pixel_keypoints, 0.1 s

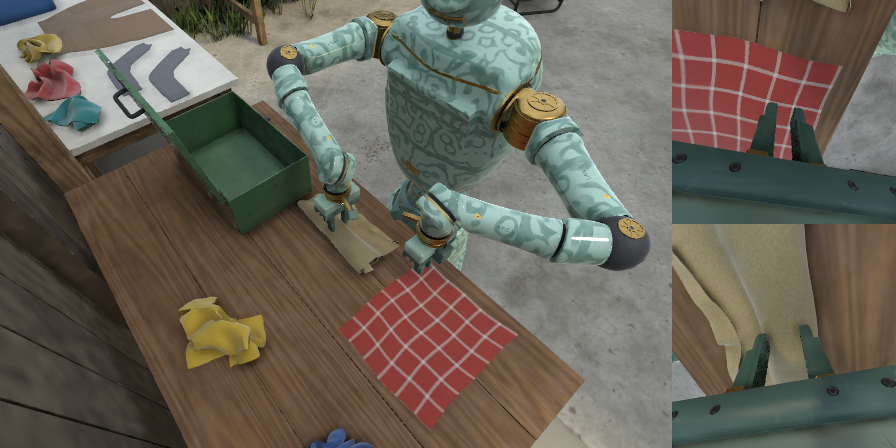R 6 -3 1013, 2 59 81, -79 50 -35, 34. L 197 94 850, 3 59 81, 78 -52 36, 16. Base. Camera 863, -2 -59 -81

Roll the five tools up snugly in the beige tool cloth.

R500449492514481499487506486 L588510509590542515569567502 B500500500
